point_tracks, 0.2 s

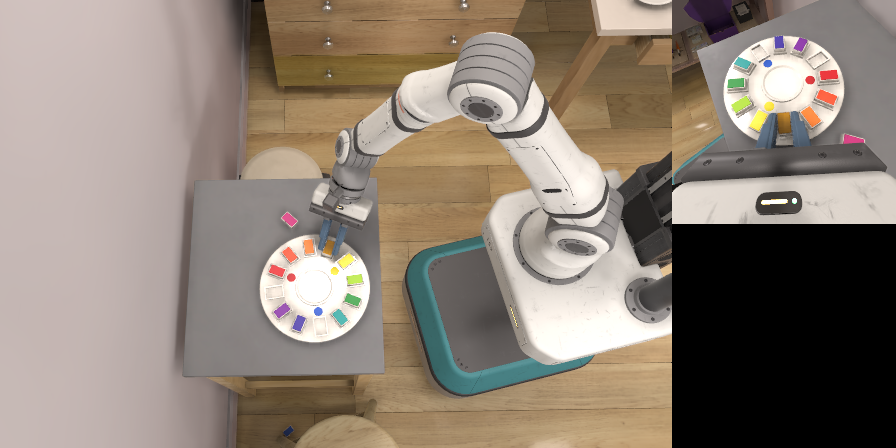R -13 44 1281, -24 82 51, -93 -35 12, 19. Base. Camera 2072, 0 -33 -95
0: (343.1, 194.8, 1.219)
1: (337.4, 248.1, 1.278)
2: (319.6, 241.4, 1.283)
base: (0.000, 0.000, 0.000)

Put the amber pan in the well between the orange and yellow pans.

0: (343.0, 194.3, 1.222)
1: (336.2, 247.1, 1.282)
2: (320.7, 241.3, 1.286)
